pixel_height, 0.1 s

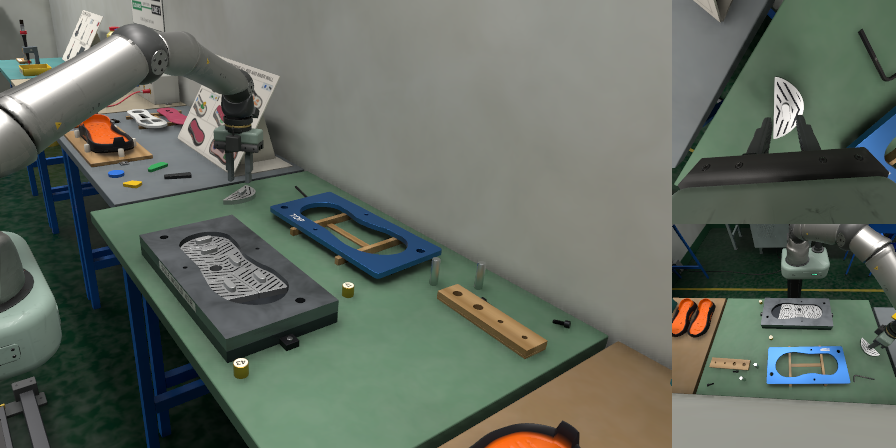R -221 482 1307, 0 100 -1, 98 0 -20, 34. Base. Camera 538, 2 42 91, 100 -4 0

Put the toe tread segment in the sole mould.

R239176055501499499500 B500500500
